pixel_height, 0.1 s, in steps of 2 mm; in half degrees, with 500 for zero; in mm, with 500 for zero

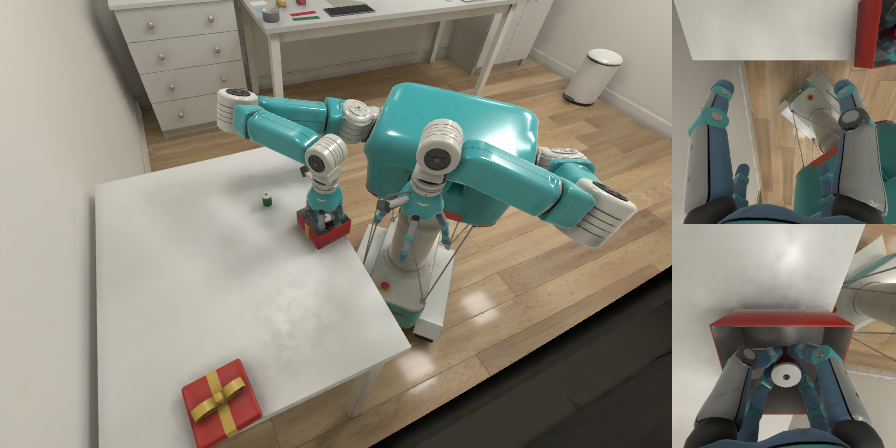R 2 662 564, 0 100 1, 99 0 -16, 16, tips 0 -11 123, 14 0 123, 0 18 123, -15 0 123. L 185 544 448, 0 100 0, -94 0 35, 126, tips 0 73 123, 73 0 123, 0 -73 123, -73 0 123. Camera 1432, 4 77 64, 100 -5 0

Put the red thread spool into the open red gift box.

R323220385500500500519t500486500i512500500m500511500r488500500 L410228444
